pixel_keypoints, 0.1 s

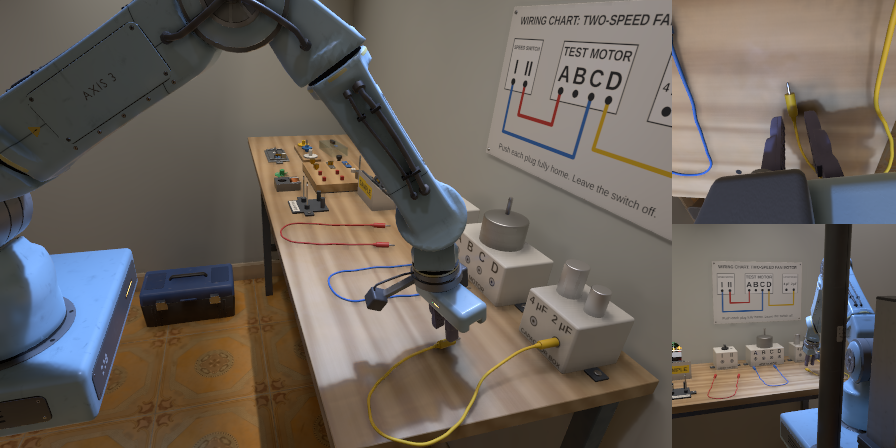R 158 149 622, 19 83 53, 43 41 -80, 21. Camera 439, 3 -90 -43

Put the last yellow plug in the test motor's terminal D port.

R598569518596646515612672515
